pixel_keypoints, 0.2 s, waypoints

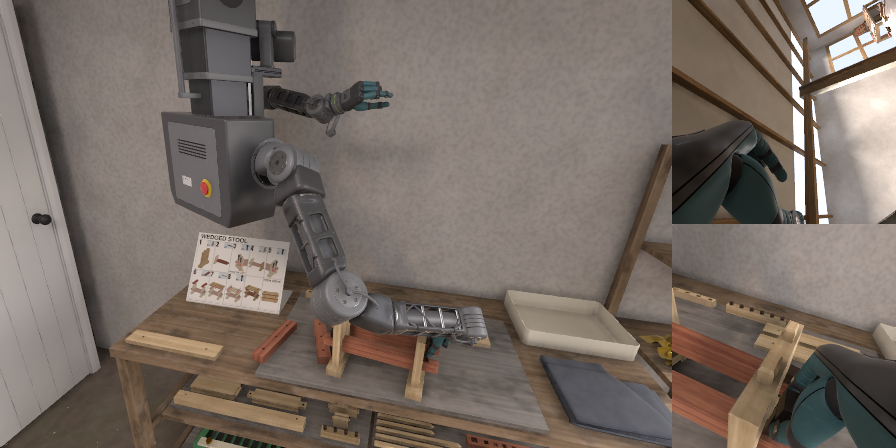R 278 375 1012, -35 85 39, 30 -29 91, 0, tips 16 35 124, 18 54 126, 7 45 62, -10 43 56. L 150 -367 1009, 100 2 4, -5 14 99, 22, tips 16 -21 124, 15 -72 125, 7 -43 74, -10 -40 66. Base. Camera 842, 4 -94 -34

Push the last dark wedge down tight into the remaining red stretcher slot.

R611642500592692496592683504t503517494i501483493m500500500 L509311500
